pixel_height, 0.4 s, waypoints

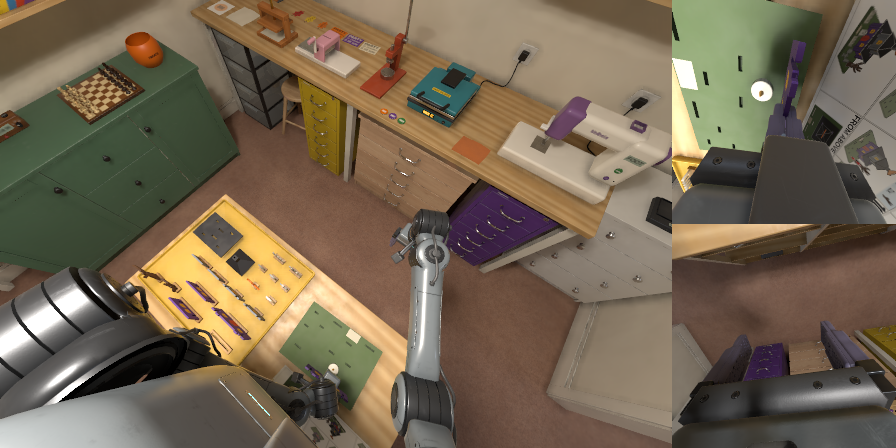R 223 744 237, 0 100 0, -78 0 63, 94. L -32 956 -146, 0 100 0, -57 0 -82, 5. Base. Head 39 66. Camera 1055, 0 91 41, 100 0 0

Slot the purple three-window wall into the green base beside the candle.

L325382090500500500495 B500500500
